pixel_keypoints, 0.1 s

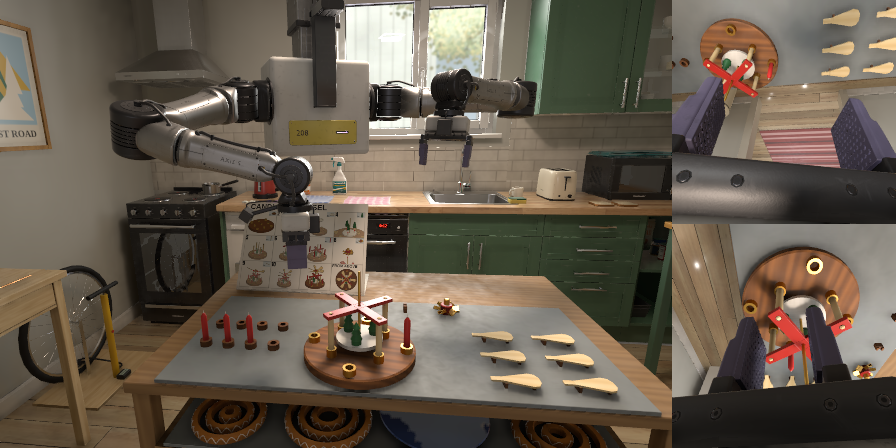R -80 73 801, 2 98 22, -11 -22 97, 36. L 261 -152 937, -6 99 15, 90 12 -41, 90. Base. Camera 1360, -1 -97 -23

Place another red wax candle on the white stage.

R429472524432562525433550523 L611329500630407500584403500
